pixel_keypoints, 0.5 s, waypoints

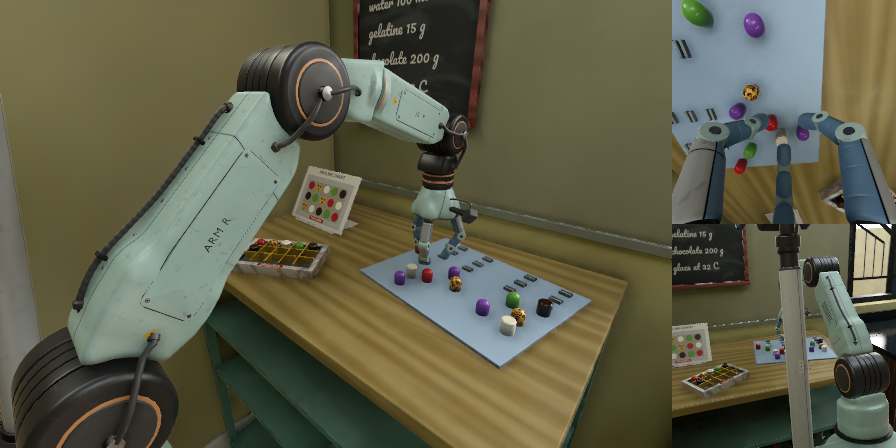R 206 62 744, 3 92 39, -100 1 6, 39, tips 0 -28 147, 24 14 147, -24 14 147. Base. Camera 454, -3 -92 -39

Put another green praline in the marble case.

R683496427687578431660578431t500500500i500500500m500500500 B500500500
